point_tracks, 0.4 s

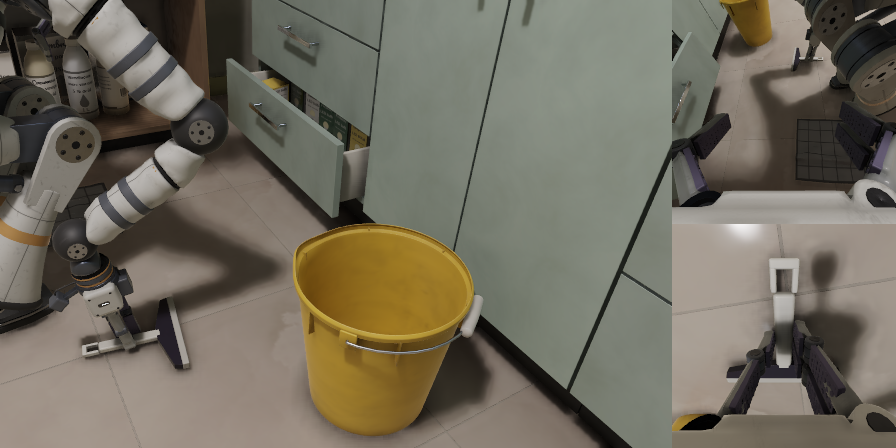R -387 204 1068, 13 77 62, -38 -54 75, 21. L -560 -385 1268, 44 89 -12, -85 36 -39, 120. Camera 818, 7 -83 -55
0: (101.2, 287.8, 0.994)
1: (126.9, 341.1, 1.053)
2: (124.5, 325.9, 1.084)
10: (59.2, 1.7, 1.282)
11: (46.8, 55.8, 1.240)
12: (111.8, 40.1, 1.295)

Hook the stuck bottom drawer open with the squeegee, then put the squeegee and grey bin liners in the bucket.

0: (107.2, 259.6, 0.940)
1: (135.0, 304.8, 1.023)
2: (133.6, 296.2, 1.036)
10: (59.2, 1.7, 1.282)
11: (46.8, 55.8, 1.241)
12: (111.7, 40.1, 1.295)
